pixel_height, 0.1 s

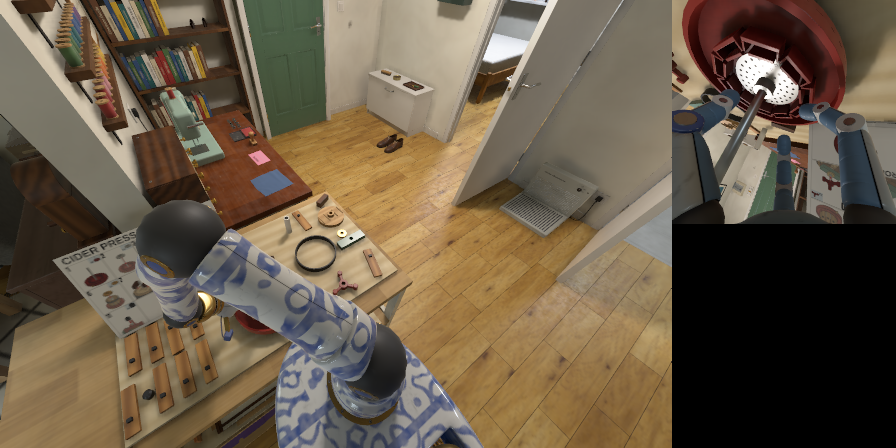R -280 747 349, 21 83 52, -94 3 34, 64, tips 0 -63 146, 25 14 147, -25 14 146. Base. Camera 854, 0 75 66, 100 0 0

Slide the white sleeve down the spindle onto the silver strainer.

R239283126498510509492t500514500i501500500m500500500 B500500500
